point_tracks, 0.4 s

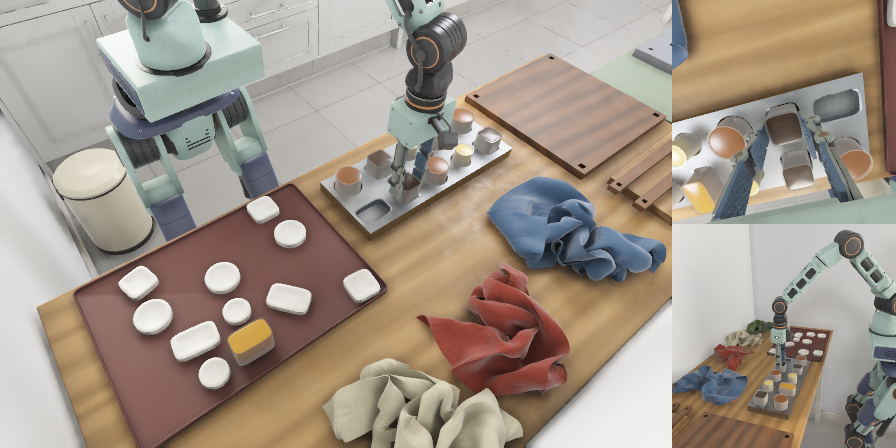R 138 -83 850, -2 62 78, -80 46 -39, 44. Base. Camera 669, 2 -62 -78
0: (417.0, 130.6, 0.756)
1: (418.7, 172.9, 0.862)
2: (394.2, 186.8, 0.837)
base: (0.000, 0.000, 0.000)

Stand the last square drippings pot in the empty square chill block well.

0: (417.7, 130.9, 0.756)
1: (420.8, 172.4, 0.864)
2: (392.4, 188.3, 0.835)
